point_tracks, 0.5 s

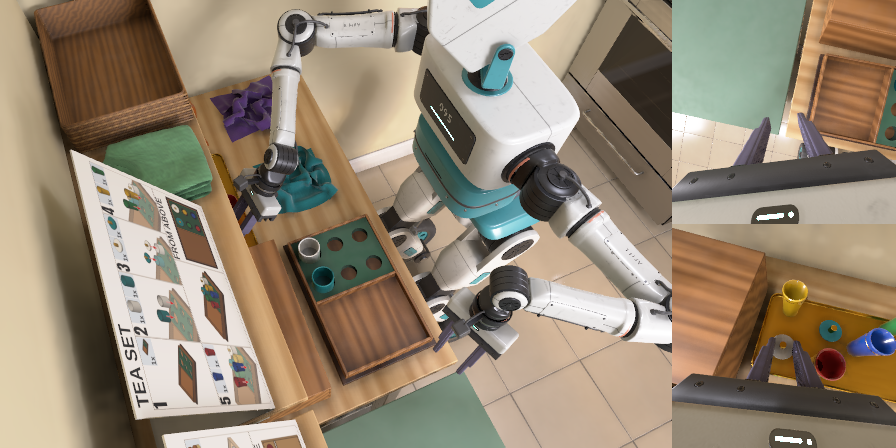R -256 21 1336, -52 64 57, -48 -77 42, 32. L 233 269 1086, -21 63 75, -69 -64 34, 50. Base. Camera 1230, 3 -49 -87
0: (253.2, 199.5, 1.268)
1: (236.5, 239.5, 1.325)
2: (228.1, 223.4, 1.347)
10: (474.2, 326.9, 0.996)
11: (437.0, 342.9, 1.098)
12: (463.4, 368.1, 1.074)
base: (0.000, 0.000, 0.000)

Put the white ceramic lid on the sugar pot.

0: (249.7, 205.4, 1.280)
1: (233.3, 244.8, 1.337)
2: (225.0, 228.7, 1.359)
10: (474.2, 327.0, 0.996)
11: (437.0, 343.0, 1.098)
12: (463.4, 368.2, 1.074)
